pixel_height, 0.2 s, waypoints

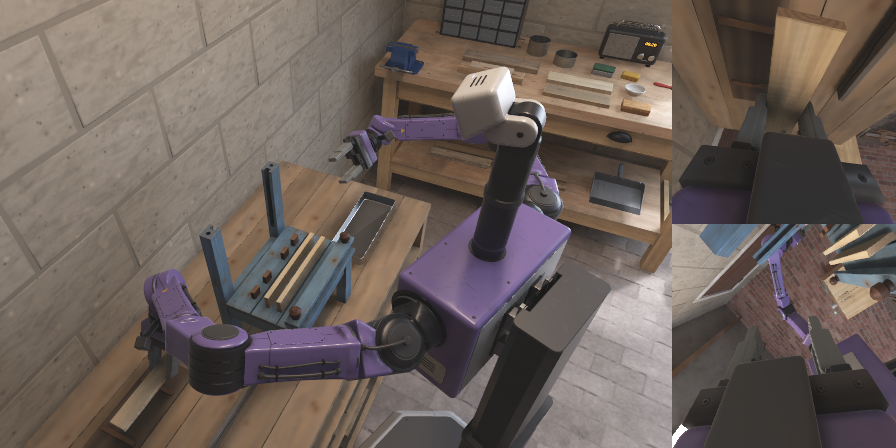R 11 807 1054, -58 4 -81, 40 89 -23, 56. L -392 1028 602, -16 93 -33, 90 1 -43, 39. Base. Camera 1196, 0 69 72, 100 0 0

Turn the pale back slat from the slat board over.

R335172382488497481500 L176353226500499499490 B500500500
